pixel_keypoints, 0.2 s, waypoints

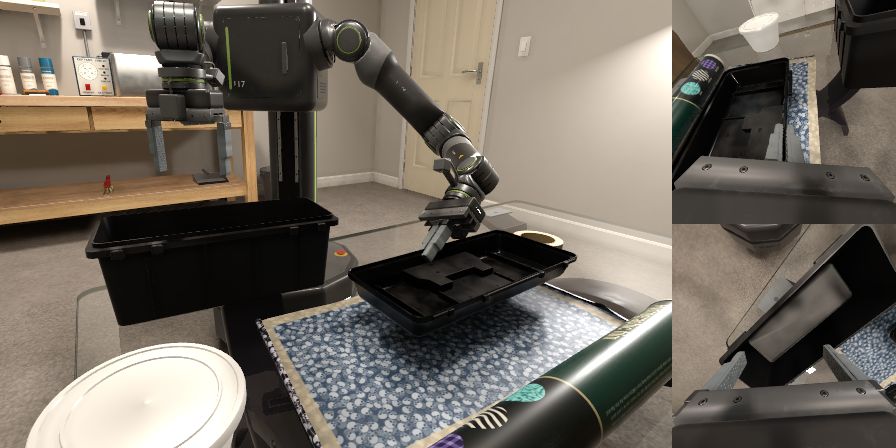R -242 -98 626, -2 95 31, 98 8 -20, 110. L 163 54 670, -58 72 -38, -52 4 85, 3. Camera 336, 1 -95 -31

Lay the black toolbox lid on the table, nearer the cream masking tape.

R348299500323409500392415500 L619466570589530566596530575
